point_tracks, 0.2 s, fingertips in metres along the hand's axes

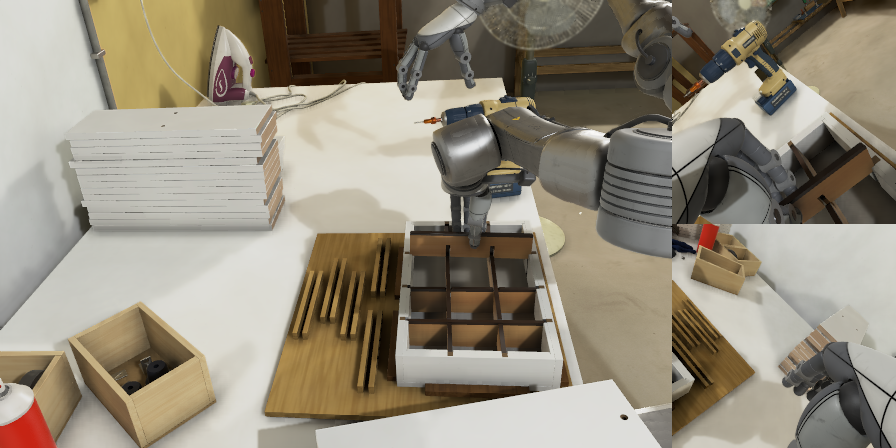R 193 -254 1204, 9 86 50, -99 15 -8, 104, tips 9 -10 133, 25 112 135, 7 113 135, -11 113 131. L 227 20 1062, 9 86 51, -19 51 -84, 1, tips 17 -41 134, 26 -58 135, 6 -58 135, -12 -57 131. Base. Camera 676, -9 -86 -51
0: (438.2, 20.7, 1.143)
1: (471.0, 81.9, 1.209)
2: (406.4, 90.7, 1.199)
3 thumb: (0.009, -0.010, 0.133)
4 index: (0.025, 0.112, 0.135)
5 middle: (0.007, 0.113, 0.135)
6 ring: (-0.011, 0.113, 0.131)
10: (474.6, 169.3, 1.002)
11: (473.2, 238.4, 1.054)
12: (473.3, 231.6, 1.071)
13 thumb: (0.017, -0.041, 0.134)
14 index: (0.026, -0.058, 0.135)
15 middle: (0.006, -0.058, 0.135)
16 ring: (-0.012, -0.057, 0.131)
base: (0.000, 0.000, 0.000)

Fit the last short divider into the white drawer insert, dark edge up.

0: (438.3, 20.7, 1.143)
1: (471.0, 81.8, 1.209)
2: (406.4, 90.7, 1.198)
10: (475.2, 172.6, 1.004)
11: (473.9, 241.2, 1.056)
12: (474.0, 234.7, 1.073)
13 thumb: (0.017, -0.059, 0.128)
14 index: (0.023, -0.049, 0.132)
15 middle: (0.006, -0.053, 0.133)
16 ring: (-0.012, -0.054, 0.129)
